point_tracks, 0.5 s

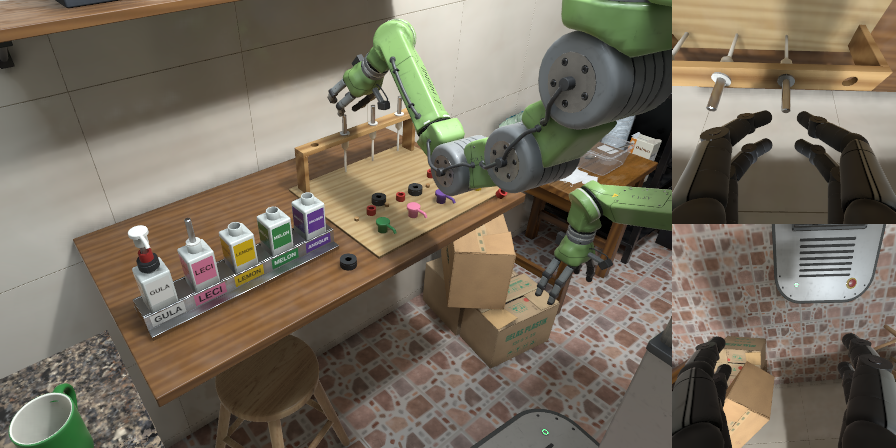R 582 154 1251, 4 81 58, -85 33 -41, 126, tips 18 -74 147, 18 74 147, -18 74 147, -18 -74 147. L 23 -300 1219, -38 29 88, -80 37 -47, 27, tips 18 22 147, 18 -21 146, -18 -21 146, -18 21 146. Base. Camera 1584, -3 -81 -58
0: (575.4, 246.4, 1.181)
1: (582.1, 272.7, 1.281)
2: (544.5, 294.7, 1.221)
3: (0.018, -0.074, 0.147)
4: (0.018, 0.074, 0.147)
5: (-0.018, 0.074, 0.147)
6: (-0.018, -0.074, 0.147)
10: (365.7, 75.5, 1.114)
11: (336.9, 104.8, 1.208)
12: (351.9, 99.9, 1.231)
13: (0.018, 0.022, 0.147)
14: (0.018, -0.021, 0.146)
15: (-0.018, -0.021, 0.146)
16: (-0.018, 0.021, 0.146)
base: (0.000, 0.000, 0.000)

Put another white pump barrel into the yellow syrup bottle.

10: (362.2, 83.5, 1.133)
11: (334.1, 111.7, 1.226)
12: (348.9, 106.8, 1.249)
13: (0.018, 0.021, 0.146)
15: (-0.018, -0.022, 0.146)
